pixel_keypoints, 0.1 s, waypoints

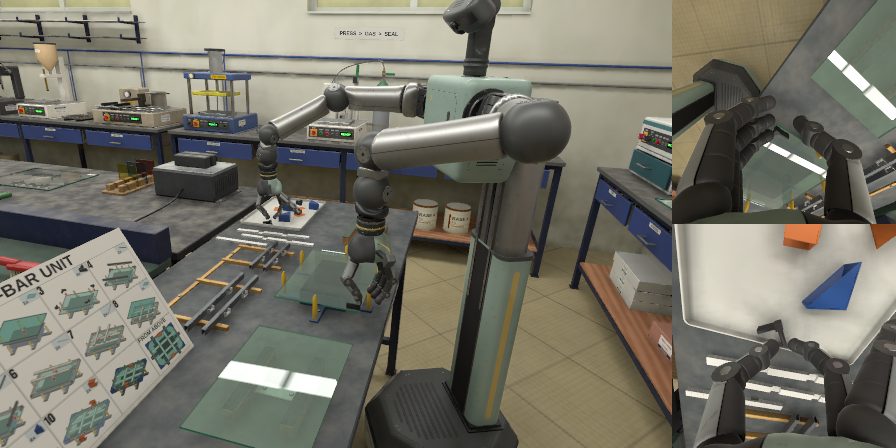R -247 -34 1600, 1 93 36, 99 -6 14, 10, tips 0 -15 145, 23 103 129, 0 12 146, -23 103 129. L 67 151 914, -2 94 35, -95 9 -30, 20, tips 0 20 144, 23 -18 146, 0 -18 146, -23 -19 146. Base. Camera 1456, 3 -93 -36

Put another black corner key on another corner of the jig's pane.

R433441500429487500440486501t500499500i500501499m500500500r500500500 L532526499522602500537600498t500500500i500500500m500500500r500501500 B500500501
